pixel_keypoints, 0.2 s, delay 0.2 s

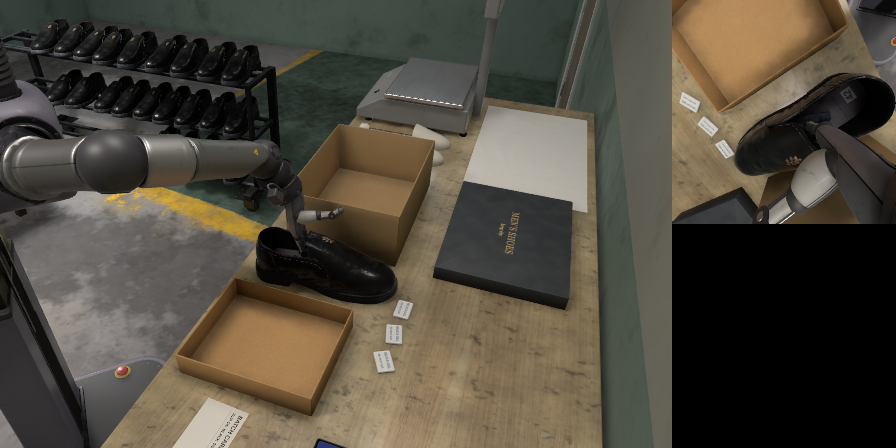R -5 29 1029, 92 40 3, -33 71 62, 81, tips 13 -31 89, 18 110 90, 3 111 91, -11 111 88. Camera 750, 1 -80 -60

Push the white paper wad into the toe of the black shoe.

R441511519501491496501553494t500500500i500500500m500500500
